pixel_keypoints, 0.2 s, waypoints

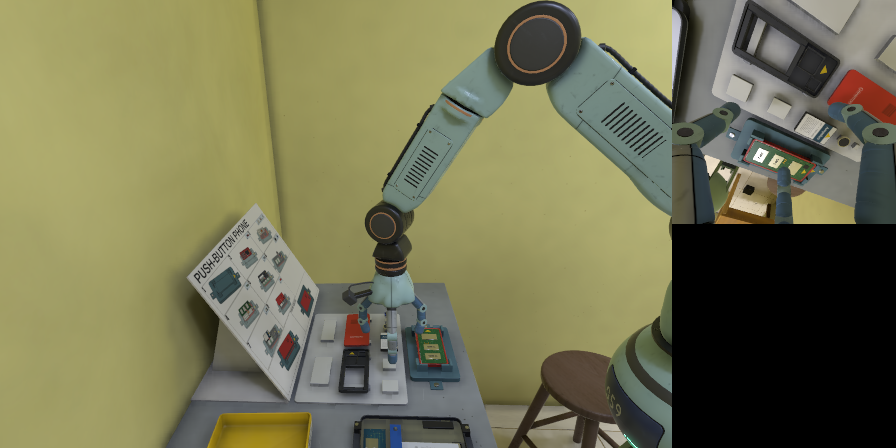R 114 227 838, 6 94 34, 12 -34 93, 109, tips 0 -62 147, 54 32 146, -54 31 147. Base. Camera 573, -6 -94 -34

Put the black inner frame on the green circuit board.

R545590494555701490539642498t500500500i500500500m500500500
